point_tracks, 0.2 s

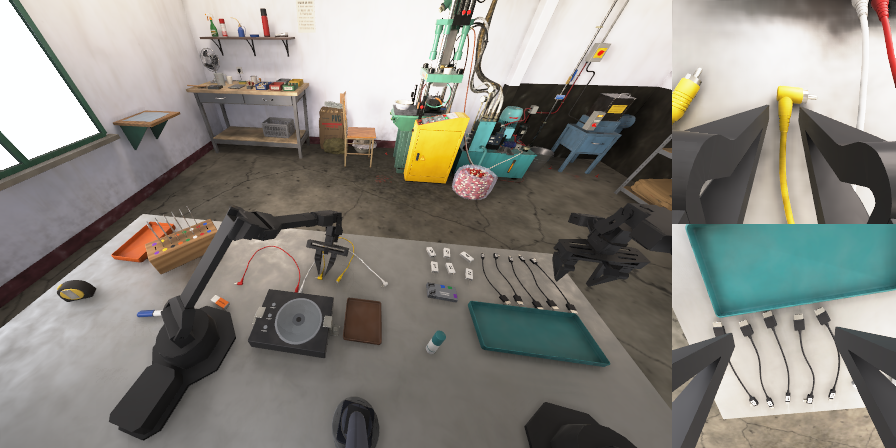R 599 138 565, 4 77 64, -97 -13 21, 66. L -48 172 805, -21 98 7, -97 -21 9, 20. Camera 676, 0 -75 -66
0: (608.0, 244.0, 0.488)
1: (593.3, 280.8, 0.556)
2: (552.5, 274.6, 0.574)
10: (328.5, 238.5, 0.797)
11: (316.3, 269.7, 0.807)
12: (327.0, 272.3, 0.803)

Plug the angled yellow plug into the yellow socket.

10: (328.4, 238.7, 0.797)
11: (317.8, 270.2, 0.806)
12: (325.6, 272.0, 0.804)
